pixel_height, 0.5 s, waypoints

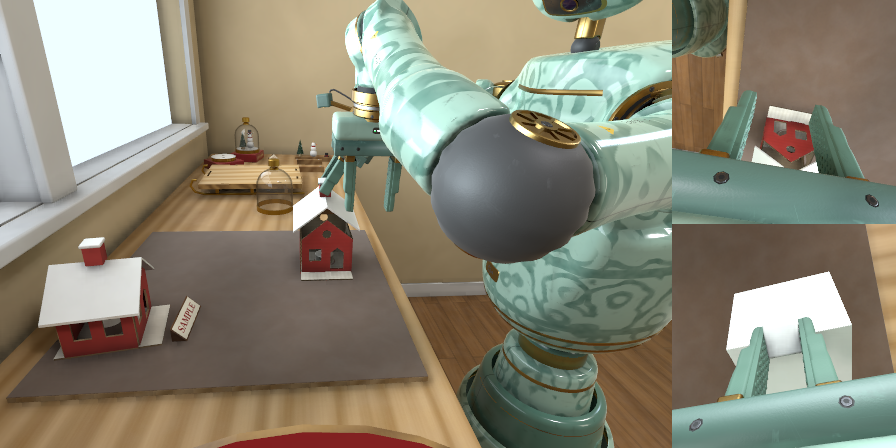R -13 204 706, -50 87 3, -11 -10 99, 25. L 53 171 510, -1 100 8, -99 0 -10, 47. Base. Camera 382, 1 38 93, 100 -3 0

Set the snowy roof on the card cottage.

R325193161496500500496 L368201211 B500500500
